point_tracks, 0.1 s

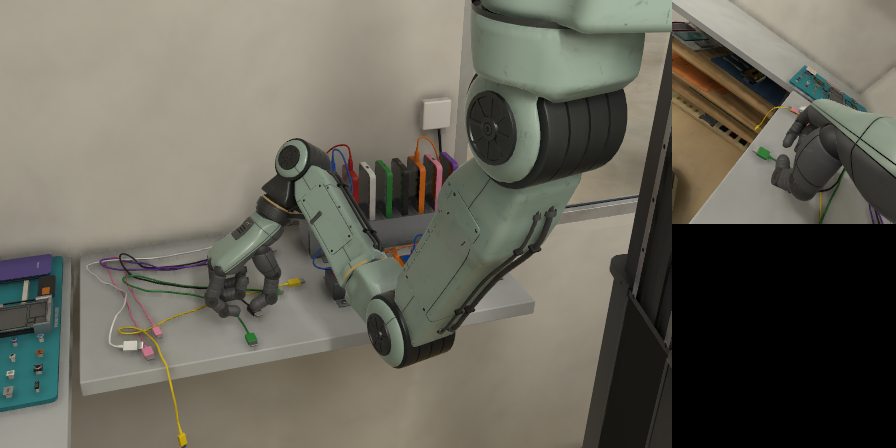R -148 146 1270, 5 93 37, -93 18 -32, 6, tips 22 38 129, 24 74 130, 8 53 89, -14 48 80. Camera 1612, -1 -88 -47
0: (237.1, 245.1, 1.226)
1: (252.0, 310.5, 1.275)
2: (236.7, 313.9, 1.266)
3: (0.022, 0.038, 0.129)
4: (0.024, 0.074, 0.130)
5: (0.008, 0.053, 0.089)
6: (-0.014, 0.048, 0.080)

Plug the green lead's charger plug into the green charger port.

0: (236.8, 245.1, 1.227)
1: (251.9, 310.7, 1.275)
2: (236.6, 314.1, 1.267)
4: (0.024, 0.075, 0.131)
5: (0.008, 0.053, 0.090)
6: (-0.014, 0.048, 0.079)
